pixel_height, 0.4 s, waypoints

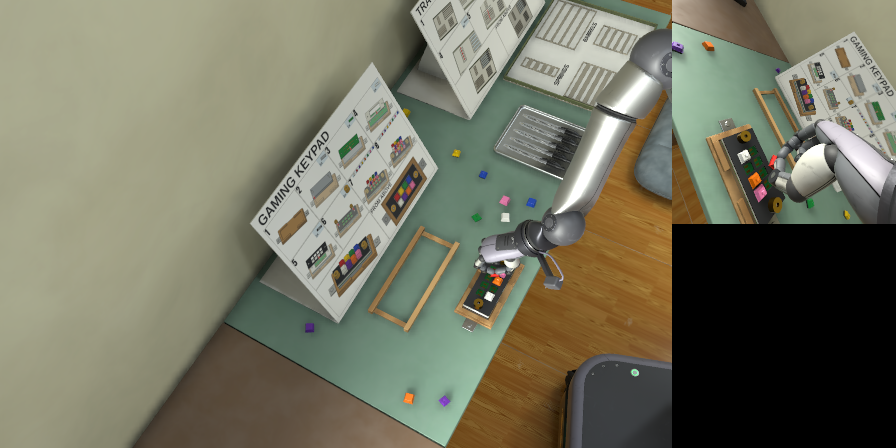R 173 1229 631, 0 100 0, -98 0 21, 0, tips 14 32 91, 16 44 92, 5 38 52, -8 36 47. Base. Camera 1312, -9 85 52, 99 10 0

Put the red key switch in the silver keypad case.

R492271083500500500500t501507496i501494496m500500500r500499501 B527605378
